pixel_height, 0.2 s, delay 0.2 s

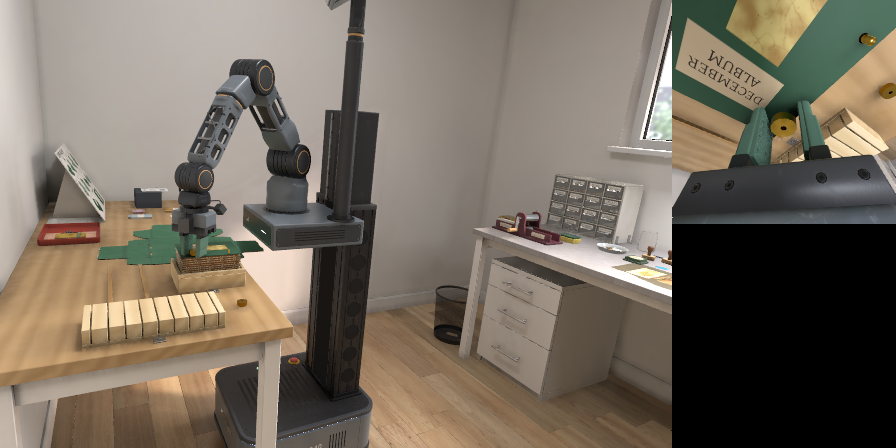R -339 355 1079, -1 100 0, 97 0 -25, 30. Base. Camera 460, 2 23 97, 100 -8 0

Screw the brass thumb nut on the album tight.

R193249105500442500500
